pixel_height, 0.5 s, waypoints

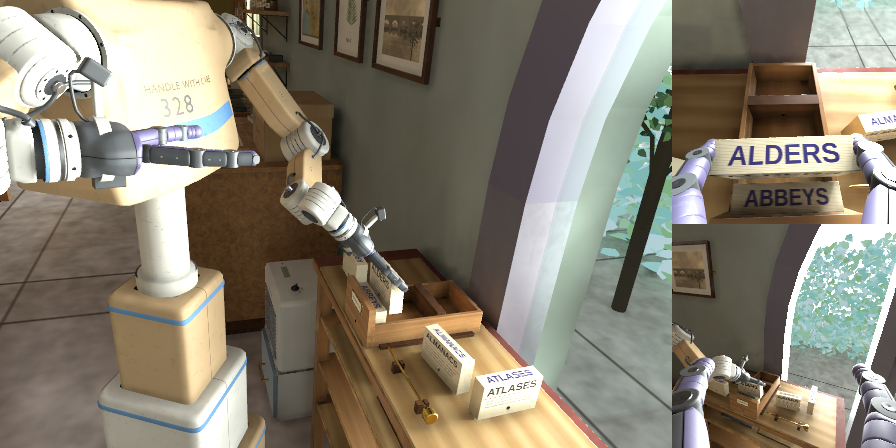R -132 146 551, 80 7 60, 60 -2 -80, 126, tips 0 -74 146, 0 74 147. L 145 517 939, 68 71 17, 28 -4 -96, 119, tips 0 68 147, 0 -68 148. Base. Camera 667, 2 40 92, 100 -5 0

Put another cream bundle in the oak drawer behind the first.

R215143521500500500500 L385276133496500499485t500475503i500540503 B500500500
